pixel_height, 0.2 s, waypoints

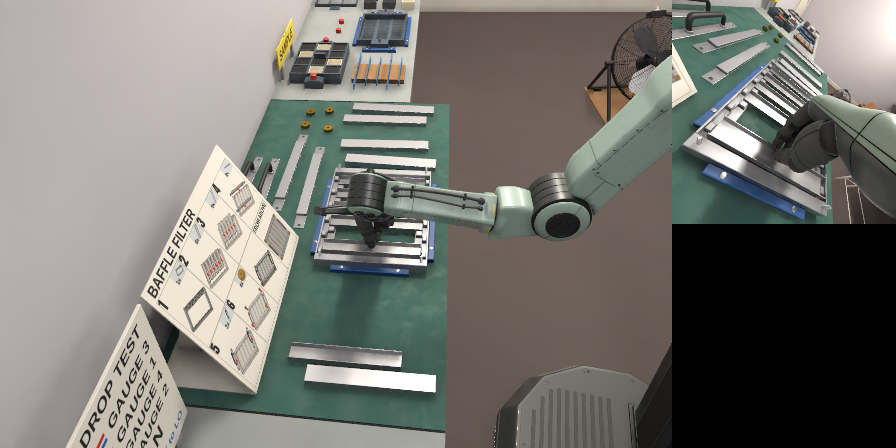R 23 934 965, 2 100 -1, 19 1 98, 0, tips 19 49 148, 31 64 150, 9 66 150, -13 51 67. Base. Camera 976, -4 67 74, 100 6 0

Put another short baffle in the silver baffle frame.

R371241033500500500500t501508497i499496499m499497498r500500500 B500500500
